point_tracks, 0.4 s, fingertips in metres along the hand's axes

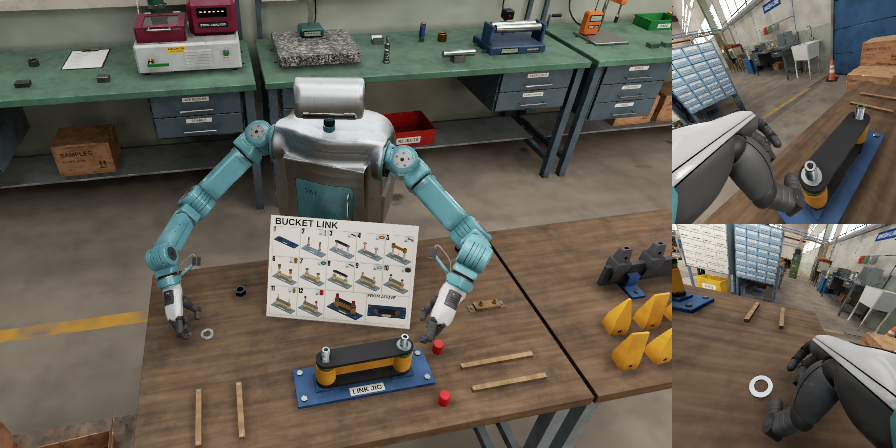R -395 294 1385, 46 73 51, -10 61 -78, 30, tips 16 16 107, 16 78 107, 6 44 74. L 204 256 1191, -47 65 60, 18 -59 79, 28, tips 16 -17 107, 16 -77 107, 7 -43 74. Base. Camera 1118, 2 -79 -62
0: (168.3, 299.6, 1.324)
1: (197.9, 320.5, 1.405)
2: (192.2, 334.2, 1.365)
3 thumb: (0.016, 0.016, 0.107)
4 index: (0.016, 0.078, 0.107)
5 middle: (0.006, 0.044, 0.074)
10: (448.9, 301.1, 1.120)
11: (419.4, 321.4, 1.210)
12: (418.5, 336.4, 1.172)
13 thumb: (0.016, -0.017, 0.107)
14 index: (0.016, -0.077, 0.107)
15 middle: (0.007, -0.043, 0.074)
base: (0.000, 0.000, 0.000)

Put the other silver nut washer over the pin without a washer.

0: (180.4, 304.5, 1.330)
1: (208.9, 324.7, 1.412)
2: (203.7, 338.6, 1.373)
5 middle: (0.006, 0.044, 0.075)
10: (449.0, 301.1, 1.120)
11: (419.4, 321.3, 1.210)
12: (418.5, 336.5, 1.172)
13 thumb: (0.016, -0.017, 0.106)
